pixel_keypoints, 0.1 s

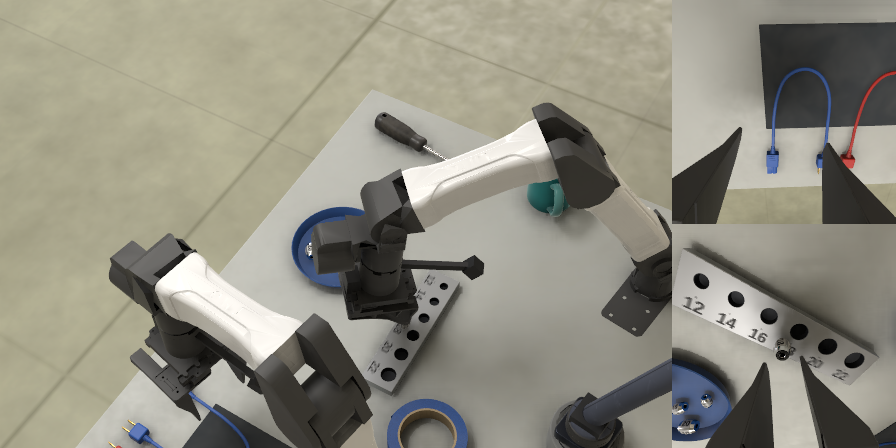R 100 128 1435, -3 62 79, 18 78 -60, 30. L -158 229 1299, 5 63 78, -71 57 -42, 75. Camera 1282, -6 -60 -80

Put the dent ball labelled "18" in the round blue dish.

R574558502563609501570647502 L369682500
